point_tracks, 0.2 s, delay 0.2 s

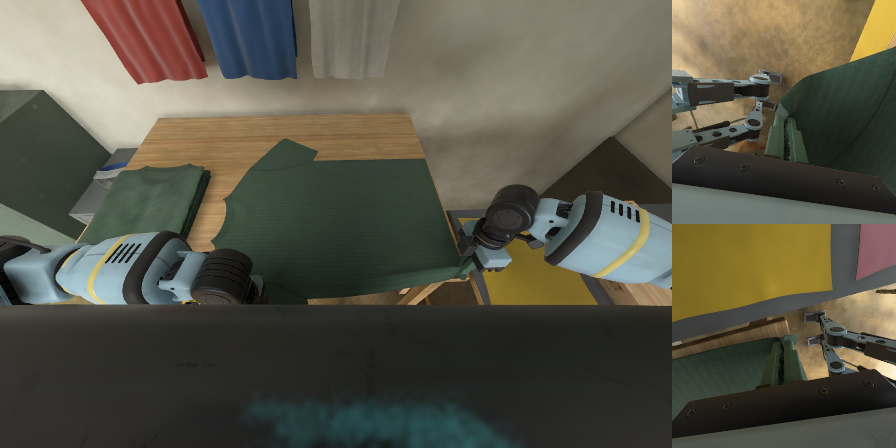R 324 111 567, 0 67 74, 4 74 -67, 4. L -171 224 494, -1 68 74, -4 -74 68, 4. Base. Head 0 57. Camera 1351, 0 -54 -84
0: (486.9, 237.5, 0.478)
1: (460.9, 262.8, 0.575)
2: (464.9, 271.0, 0.559)
10: (240.8, 301.7, 0.405)
11: (258.4, 318.9, 0.502)
12: (256.3, 330.2, 0.486)
base: (0.000, 0.000, 0.000)
head: (0.001, 1.001)

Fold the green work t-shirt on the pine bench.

0: (488.5, 241.1, 0.473)
1: (462.7, 267.4, 0.568)
2: (466.1, 274.4, 0.554)
10: (239.6, 307.7, 0.401)
11: (257.5, 325.3, 0.495)
12: (255.7, 335.0, 0.482)
